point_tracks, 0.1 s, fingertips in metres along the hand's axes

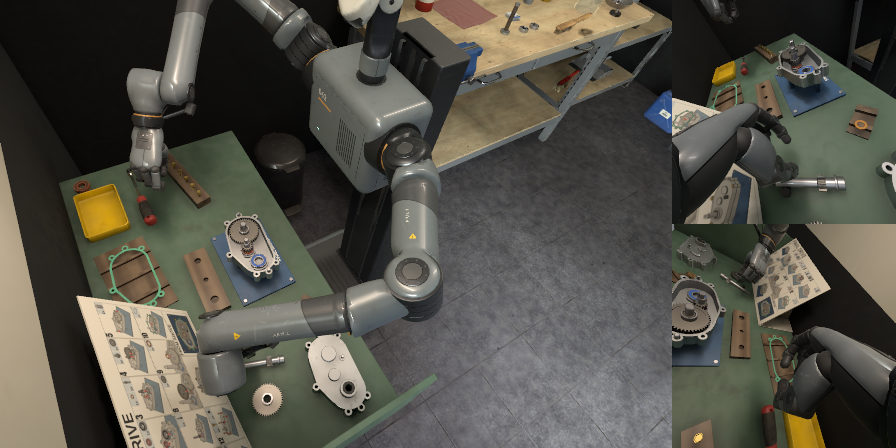R -427 -106 988, -11 57 82, -7 82 -58, 7, tips 17 30 108, 25 63 109, 6 44 75, -13 40 66. L -202 266 902, 19 50 85, 57 64 -51, 17, tips 17 -23 124, 26 -70 125, 6 -44 75, -13 -40 67. Base. Camera 1807, 10 -57 -82
0: (147.5, 144.4, 0.890)
1: (162.4, 175.9, 0.995)
2: (159.0, 184.0, 0.980)
3 thumb: (0.017, 0.030, 0.108)
4 index: (0.025, 0.063, 0.109)
5 middle: (0.006, 0.044, 0.075)
6 ring: (-0.013, 0.040, 0.066)
10: (221.8, 326.8, 0.800)
11: (248.5, 348.7, 0.892)
12: (240.8, 335.4, 0.911)
13 thumb: (0.017, -0.023, 0.124)
14 index: (0.026, -0.070, 0.125)
15 middle: (0.006, -0.044, 0.075)
16 ring: (-0.013, -0.040, 0.067)
base: (0.000, 0.000, 0.000)

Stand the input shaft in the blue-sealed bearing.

0: (147.4, 144.5, 0.890)
1: (162.3, 176.0, 0.996)
2: (158.9, 184.1, 0.980)
4 index: (0.026, 0.063, 0.109)
10: (223.5, 337.2, 0.804)
11: (250.9, 358.4, 0.894)
12: (244.9, 344.0, 0.915)
13 thumb: (0.017, -0.023, 0.123)
15 middle: (0.006, -0.044, 0.074)
16 ring: (-0.013, -0.040, 0.066)
